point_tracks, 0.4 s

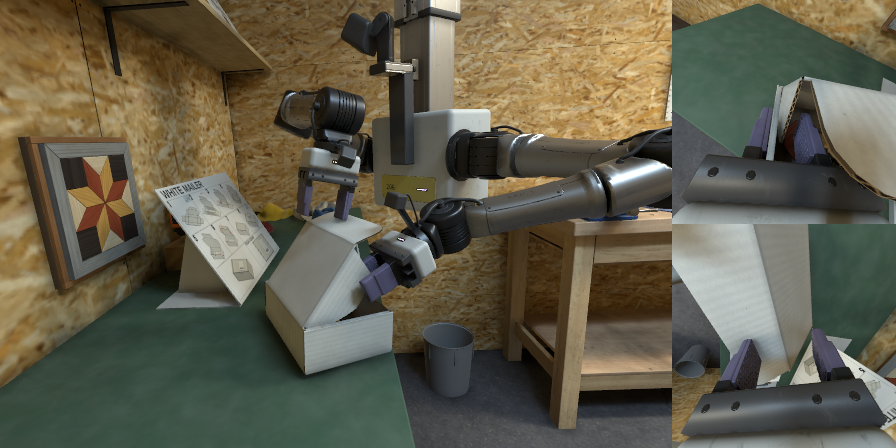R -24 -25 654, -16 98 12, -89 -9 -44, 64. L 44 92 564, -81 51 -28, -43 -18 89, 30. Base. Camera 343, -6 -97 -22
0: (332.5, 141.9, 0.640)
1: (342.4, 211.7, 0.673)
2: (299.9, 206.5, 0.636)
10: (421.1, 241.4, 0.598)
11: (355.8, 277.3, 0.586)
12: (371.8, 288.0, 0.542)
base: (0.000, 0.000, 0.000)

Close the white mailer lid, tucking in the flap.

0: (332.8, 142.3, 0.640)
1: (344.0, 212.2, 0.675)
2: (298.5, 206.7, 0.635)
10: (428.4, 238.1, 0.603)
11: (363.8, 273.7, 0.591)
12: (380.3, 283.9, 0.547)
